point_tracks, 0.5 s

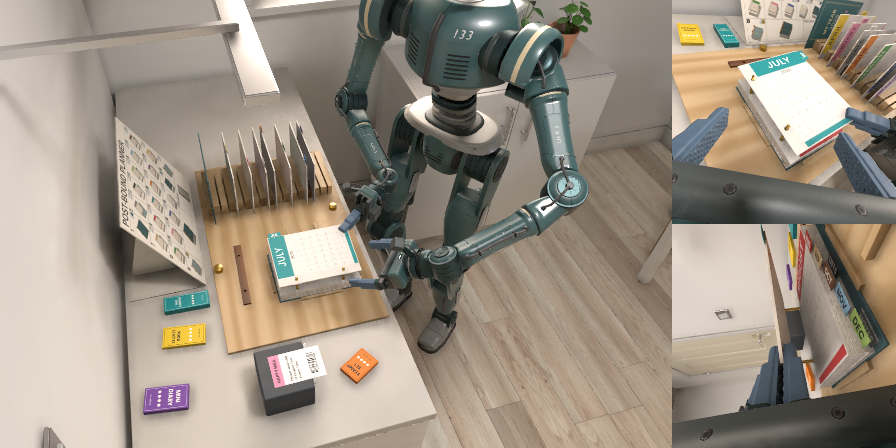R 20 13 1535, -59 63 -50, -6 59 81, 3. L 68 92 1374, -80 3 60, 41 -70 59, 110. Base. Camera 1199, 2 -70 -72
0: (368.2, 200.1, 1.595)
1: (343.0, 225.6, 1.526)
2: (342.3, 230.6, 1.544)
10: (408.8, 262.7, 1.302)
11: (374.2, 242.3, 1.412)
12: (353.1, 283.1, 1.336)
base: (0.000, 0.000, 0.000)

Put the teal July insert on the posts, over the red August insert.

0: (368.6, 201.5, 1.593)
1: (344.1, 225.1, 1.511)
2: (341.7, 237.0, 1.565)
10: (408.6, 262.9, 1.303)
11: (374.1, 242.5, 1.412)
12: (353.0, 283.4, 1.336)
